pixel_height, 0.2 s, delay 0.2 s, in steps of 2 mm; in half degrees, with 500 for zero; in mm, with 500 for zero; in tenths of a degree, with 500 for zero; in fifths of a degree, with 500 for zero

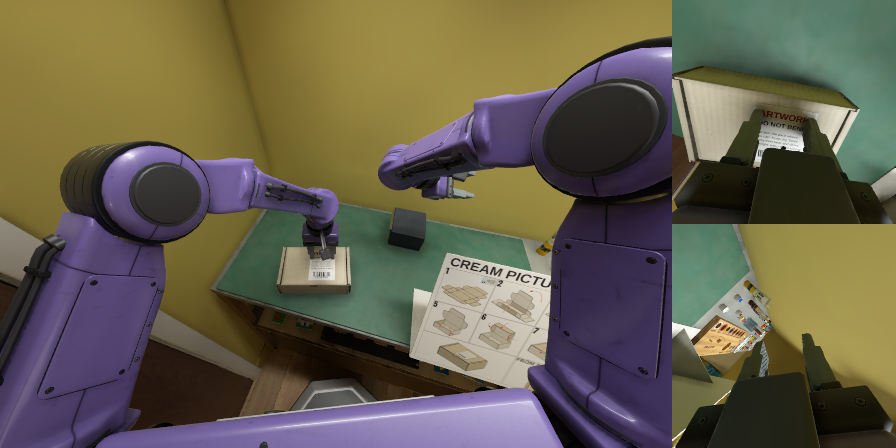R 325 363 433, 91 37 18, 9 -61 79, 44. L -41 580 370, 0 100 0, 100 0 0, 52. Base. Head -5 50. Camera 1517, 0 77 64, 100 0 0

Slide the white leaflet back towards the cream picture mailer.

R478181589470523509500 L310244494500500500505 B500500500
